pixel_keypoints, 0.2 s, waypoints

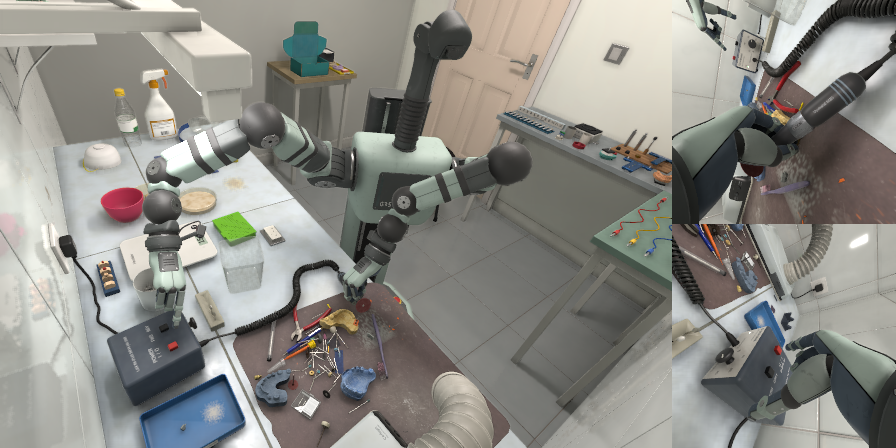R -334 168 712, -30 88 36, 56 47 -69, 60, tips 12 -10 103, 13 89 104, 6 36 62, -8 34 55. L 51 188 880, 5 91 41, 88 -23 42, 0, tips 13 -37 104, 19 -44 104, 5 -40 103, -8 -36 47. Base. Camera 728, 11 -77 -62

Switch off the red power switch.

R341558486326619479338654487t500500500i500500500m500500500r500500500 L518549500523609500516613500t499491497i499505499m500501499r500501501 B500500500
